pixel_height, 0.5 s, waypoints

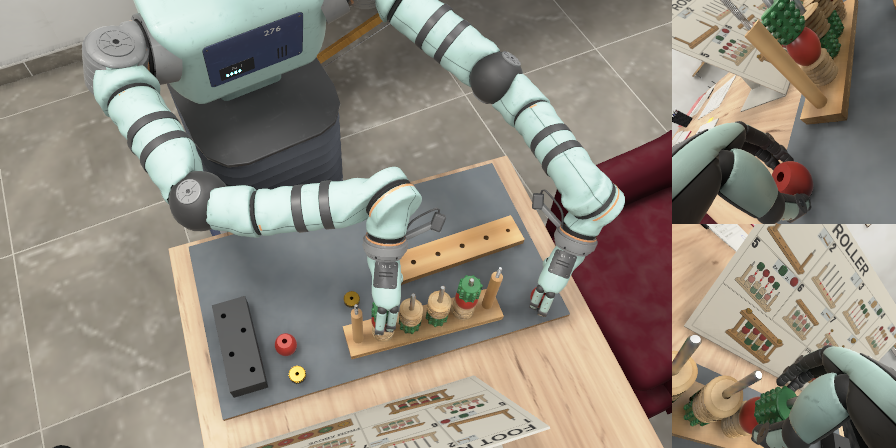R 31 955 400, -4 100 1, -11 1 -99, 44, tips 13 11 105, 18 68 105, 3 68 106. L 302 1043 459, 0 100 0, 43 0 90, 31, tips 12 -18 104, 18 -62 105, 3 -62 105. Camera 1077, -5 86 51, 100 5 0

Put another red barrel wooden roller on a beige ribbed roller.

R379299165500501500501t499499500i500501500m500500500 L534281094500495500485t501489498i499506499m500504500
